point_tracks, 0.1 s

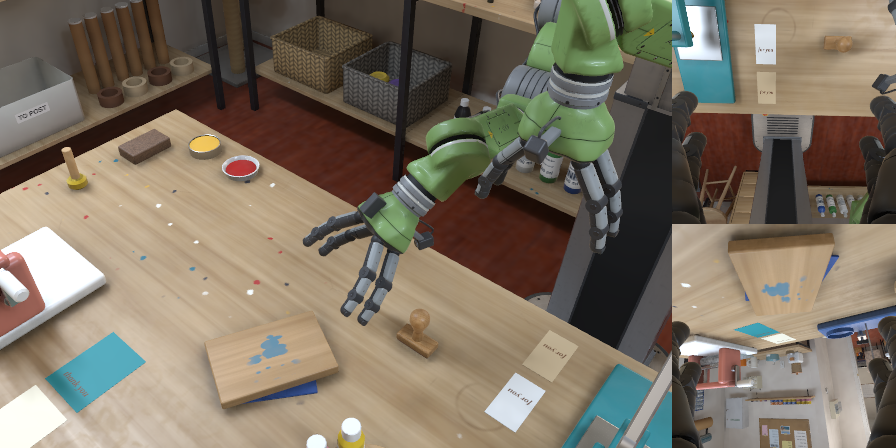R -1 78 909, -67 71 21, 36 56 -75, 126, tips 18 -79 144, 18 79 144, -18 79 144, -18 -79 144. L 249 -21 742, 1 76 65, -75 -43 50, 126, tips 18 74 147, 18 -74 147, -18 -74 147, -18 74 147. Camera 793, -1 -76 -65
0: (391.0, 217.5, 0.884)
1: (317.4, 246.8, 0.964)
2: (353.4, 309.2, 0.854)
3: (0.018, -0.079, 0.144)
4: (0.018, 0.079, 0.144)
5: (-0.018, 0.079, 0.144)
6: (-0.018, -0.079, 0.144)
10: (568.2, 118.6, 0.663)
11: (490.5, 181.4, 0.779)
12: (603.4, 232.6, 0.705)
13: (0.018, 0.074, 0.147)
14: (0.018, -0.074, 0.147)
15: (-0.018, -0.074, 0.147)
16: (-0.018, 0.074, 0.147)

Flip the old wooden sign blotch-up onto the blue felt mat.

done
